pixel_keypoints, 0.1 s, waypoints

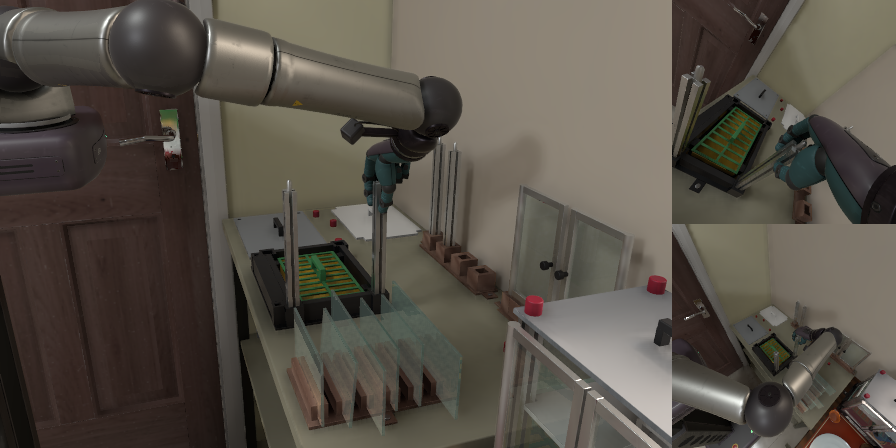R 72 -36 957, -4 85 53, -28 -52 81, 14, tips 14 33 123, 24 62 126, 6 62 126, -10 42 59, -22 41 53. Base. Camera 506, -1 -94 -35

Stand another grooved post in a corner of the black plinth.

R548398514543500519539490507t502504500i500496500m500493498r500500500l500500500 B501500500
